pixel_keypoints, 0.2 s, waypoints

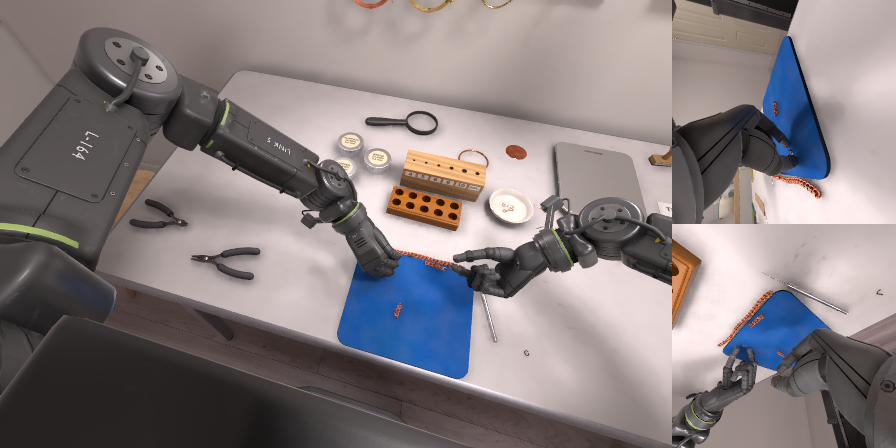R 200 65 534, -98 -10 17, 0 84 54, 0, tips 13 30 105, 13 49 105, 5 37 63, -8 34 55, -18 33 50. L 97 76 628, 61 31 73, -22 -82 53, 6, tips 12 -26 105, 13 -52 106, 5 -37 63, -8 -34 56, -18 -33 50. Camera 1325, 0 -54 -84

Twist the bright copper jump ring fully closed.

R701572501t499500500i500500500m500500500r500500500l500500500 L514535503548551500552565505t500494500i501507500m500500500r500499500l501500500
